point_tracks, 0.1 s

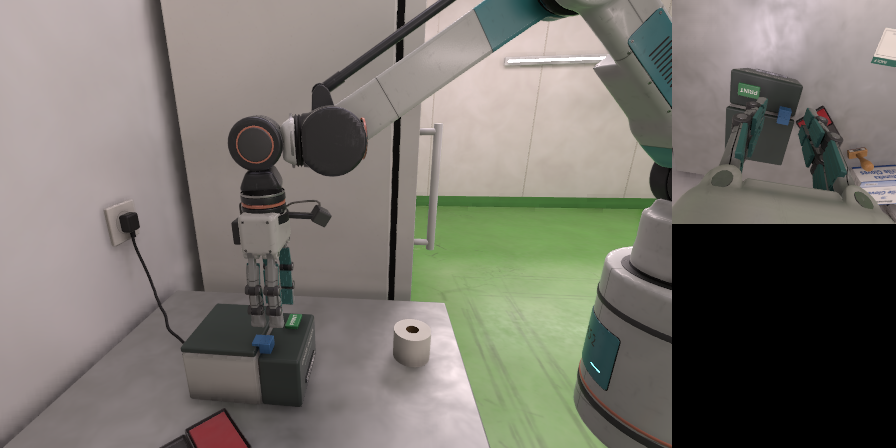R -100 126 567, 3 95 32, -13 32 -94, 55. Camera 479, -2 -95 -32
0: (265.8, 231.6, 0.529)
1: (279.1, 290.3, 0.603)
2: (265.2, 315.3, 0.532)

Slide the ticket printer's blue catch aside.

0: (264.6, 233.1, 0.528)
1: (277.6, 292.0, 0.601)
2: (263.6, 317.1, 0.530)
